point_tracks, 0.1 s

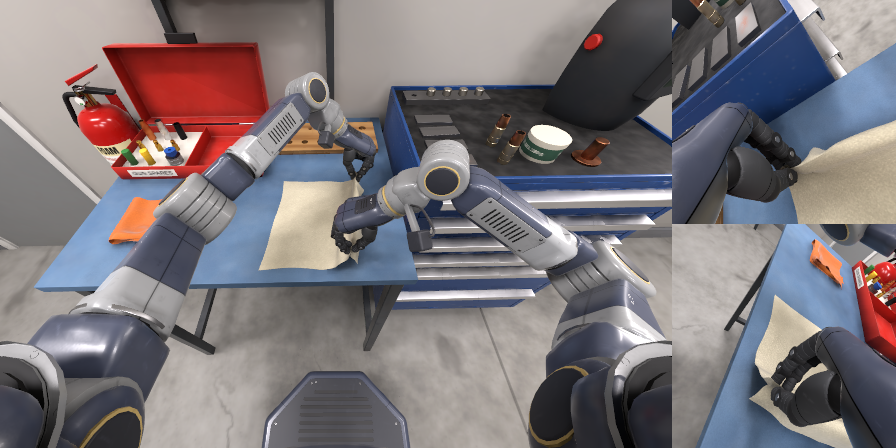R 34 48 513, -1 61 79, -99 -12 8, 0, tips 16 42 122, 22 56 125, 6 55 124, -11 43 56, -22 42 51. L 57 -128 654, 0 61 79, -99 9 -7, 0, tips 13 -37 125, 24 -46 124, 5 -49 125, -10 -43 56, -22 -42 51. Base. Head 0 52. Camera 1340, 0 -61 -79
0: (356.2, 207.9, 0.418)
1: (356.3, 246.9, 0.512)
2: (346.7, 245.6, 0.514)
3: (0.016, 0.042, 0.122)
4: (0.022, 0.056, 0.125)
5: (0.006, 0.055, 0.124)
6: (-0.011, 0.043, 0.056)
7: (-0.022, 0.042, 0.051)
10: (360.4, 133.5, 0.559)
11: (353.1, 174.7, 0.653)
12: (360.5, 174.1, 0.654)
13: (0.013, -0.037, 0.125)
14: (0.024, -0.046, 0.124)
15: (0.005, -0.049, 0.125)
16: (-0.010, -0.043, 0.056)
17: (-0.022, -0.042, 0.051)
base: (0.000, 0.000, 0.000)
head: (-0.001, 0.907)

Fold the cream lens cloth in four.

0: (353.6, 204.9, 0.412)
1: (354.2, 244.9, 0.506)
2: (344.5, 243.6, 0.508)
3: (0.018, 0.064, 0.112)
4: (0.021, 0.043, 0.120)
5: (0.005, 0.044, 0.118)
7: (-0.021, 0.042, 0.051)
10: (358.1, 130.5, 0.553)
11: (350.9, 172.5, 0.647)
12: (358.7, 171.9, 0.649)
13: (0.019, -0.067, 0.111)
14: (0.018, -0.033, 0.118)
15: (0.004, -0.037, 0.118)
16: (-0.010, -0.044, 0.056)
17: (-0.021, -0.041, 0.052)
